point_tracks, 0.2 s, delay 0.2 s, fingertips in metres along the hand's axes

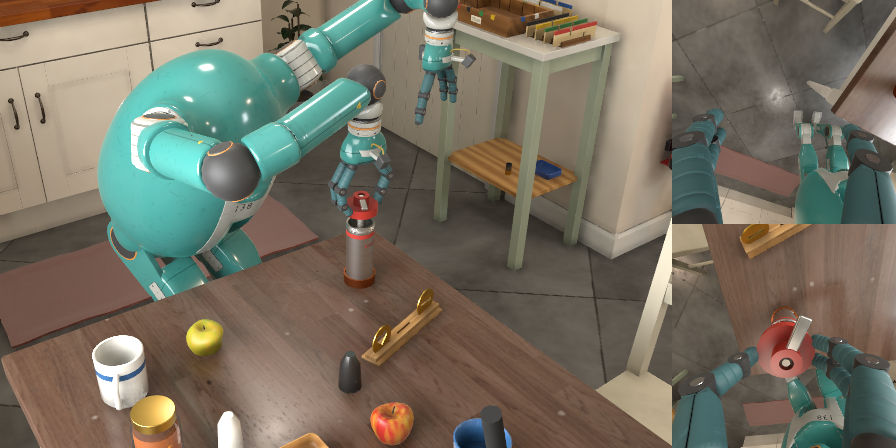R 50 -43 1516, -1 86 51, -86 25 -44, 54, tips 0 -35 145, 12 36 146, -12 37 146. L 218 -260 1760, 0 86 51, -53 44 -73, 126, tips 0 75 145, 12 -74 147, -12 -74 147. Base. Camera 922, 0 -86 -51
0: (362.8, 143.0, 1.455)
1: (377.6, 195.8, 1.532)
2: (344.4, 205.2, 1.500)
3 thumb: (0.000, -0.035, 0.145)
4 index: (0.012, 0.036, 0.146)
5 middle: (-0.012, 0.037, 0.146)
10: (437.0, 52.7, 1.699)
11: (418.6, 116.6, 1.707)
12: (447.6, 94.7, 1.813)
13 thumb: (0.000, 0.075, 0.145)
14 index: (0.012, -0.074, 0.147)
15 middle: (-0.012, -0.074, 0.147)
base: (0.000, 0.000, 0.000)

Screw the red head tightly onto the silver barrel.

0: (362.1, 157.1, 1.469)
1: (373.6, 209.6, 1.544)
2: (347.2, 217.2, 1.518)
3 thumb: (0.000, -0.006, 0.136)
4 index: (0.012, 0.011, 0.140)
5 middle: (-0.012, 0.013, 0.141)
10: (437.0, 52.7, 1.698)
11: (418.6, 116.6, 1.707)
12: (447.6, 94.7, 1.813)
